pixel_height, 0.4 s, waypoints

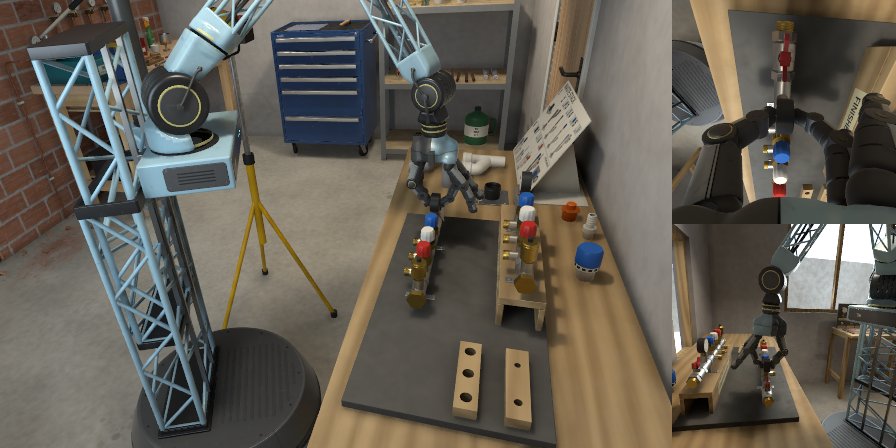R 216 591 1105, 5 100 -1, 95 -5 -29, 15, tips 0 -20 175, 30 108 170, 0 18 177, -30 95 176. Base. Camera 733, -3 51 86, 100 7 0

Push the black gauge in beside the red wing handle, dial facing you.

R435194155500500500504t500498500i500500499m500501500r500500499 B500500499
